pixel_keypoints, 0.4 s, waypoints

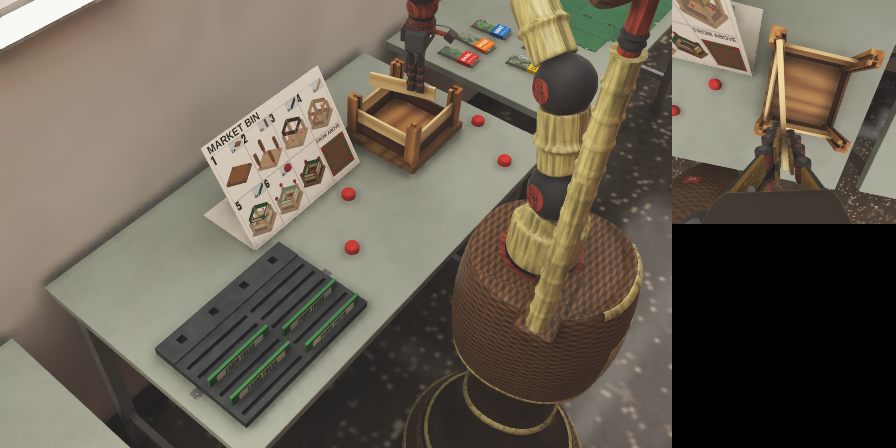R 212 -367 1997, 2 69 72, 41 -67 62, 7. Base. Camera 2306, 0 -67 -75

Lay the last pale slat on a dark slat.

R603192543599253544602248540
